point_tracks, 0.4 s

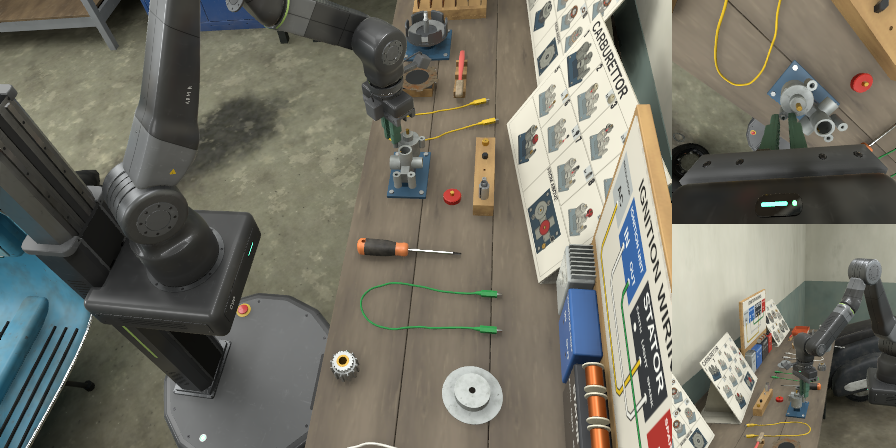R 120 -189 1159, 18 60 78, 57 59 -58, 12. Base. Camera 1732, -18 -60 -78
0: (385.6, 89.3, 1.065)
1: (386.9, 130.2, 1.168)
2: (396.4, 137.7, 1.150)
base: (0.000, 0.000, 0.000)

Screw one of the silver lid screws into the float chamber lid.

0: (387.9, 89.6, 1.063)
1: (388.9, 134.7, 1.159)
2: (398.3, 133.8, 1.156)
